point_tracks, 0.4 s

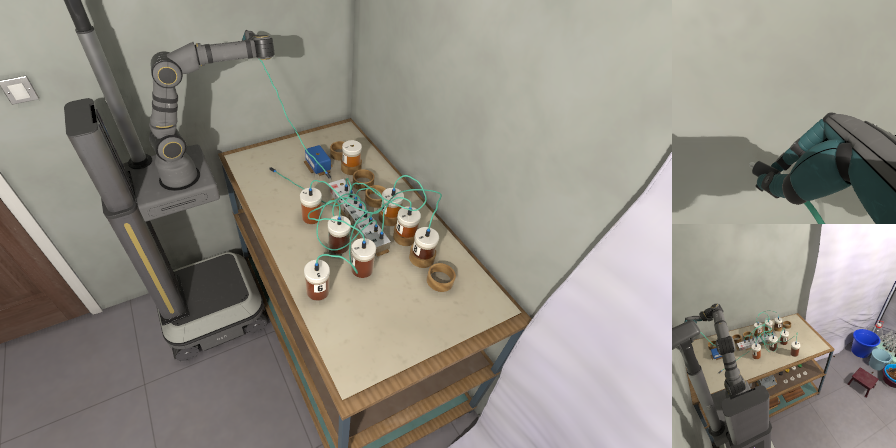R -344 -640 1543, -55 19 81, 4 -97 26, 3, tips 18 27 105, 13 47 106, 5 38 52. Base. Camera 1187, 0 -68 -73
0: (253.9, 28.9, 1.446)
1: (240.4, 50.2, 1.540)
2: (241.0, 44.8, 1.546)
3: (0.018, 0.027, 0.105)
4: (0.013, 0.047, 0.106)
5: (0.005, 0.038, 0.052)
base: (0.000, 0.000, 0.000)

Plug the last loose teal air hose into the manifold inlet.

0: (250.8, 11.3, 1.405)
1: (238.8, 32.7, 1.505)
2: (239.3, 27.7, 1.509)
3: (0.016, 0.045, 0.099)
4: (0.015, 0.032, 0.102)
